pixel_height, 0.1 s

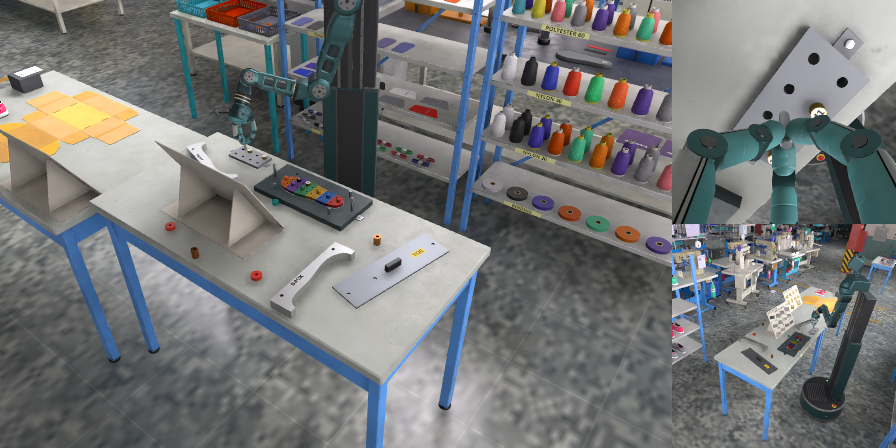R -369 1117 1938, 0 100 0, 50 0 87, 4, tips 0 -8 151, 10 6 152, -10 6 151. Base. Camera 1204, -1 62 78, 100 1 0

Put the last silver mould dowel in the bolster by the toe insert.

R254143088500480499502t500516491i479487485m521488485 B500500500
